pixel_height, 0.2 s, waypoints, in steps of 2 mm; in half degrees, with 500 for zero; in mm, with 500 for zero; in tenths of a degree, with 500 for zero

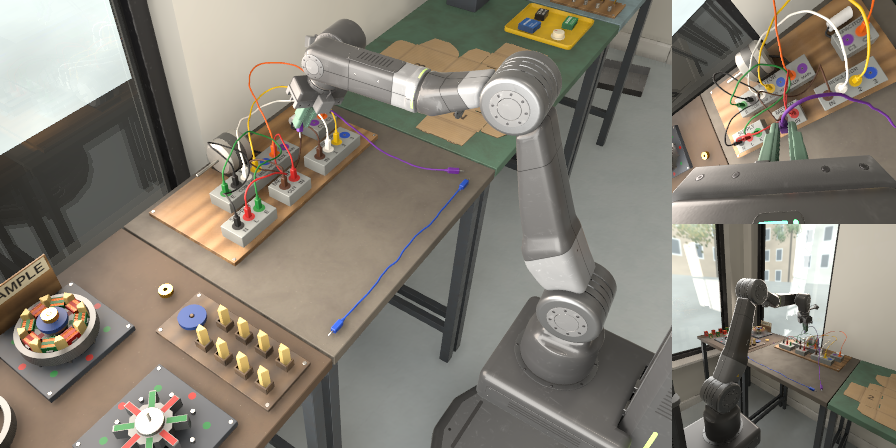R -96 807 1120, -39 90 19, 83 26 49, 11. Base. Camera 1839, -2 71 71, 100 3 0

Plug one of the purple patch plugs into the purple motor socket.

R299108518516490503489
